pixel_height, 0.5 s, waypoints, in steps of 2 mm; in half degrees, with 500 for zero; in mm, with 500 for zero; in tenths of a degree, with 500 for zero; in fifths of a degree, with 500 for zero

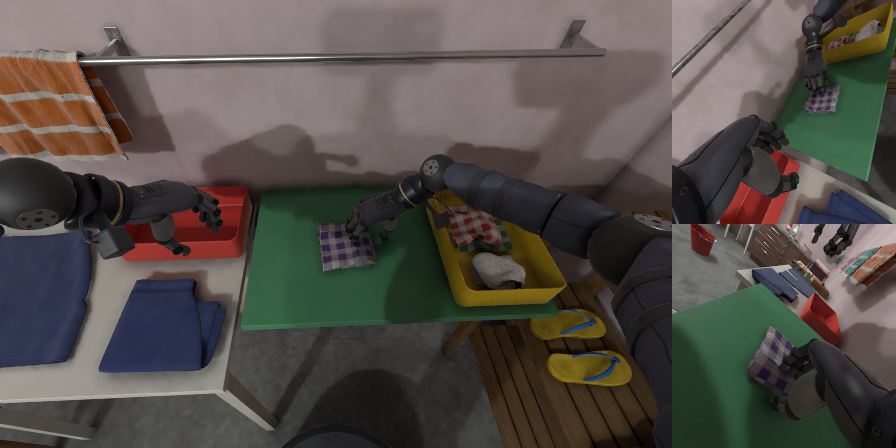R 76 578 432, -12 99 -1, -99 -12 -12, 36, tips 15 22 124, 21 72 125, 4 72 125, -12 73 122, -27 74 109. L -228 405 311, 5 100 7, -60 9 -80, 43, tips 15 -18 124, 21 -76 125, 4 -76 125, -13 -76 122, -28 -79 109. Base. Head 0 50. Camera 1418, 0 77 64, 100 0 0

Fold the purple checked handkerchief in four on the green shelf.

R367241417500500498499t500501501i500500500m500500500r500501500l500500500 L198236506500500500501t500500500i500500500m500500500r500500500l500500500 B500500500 E501500
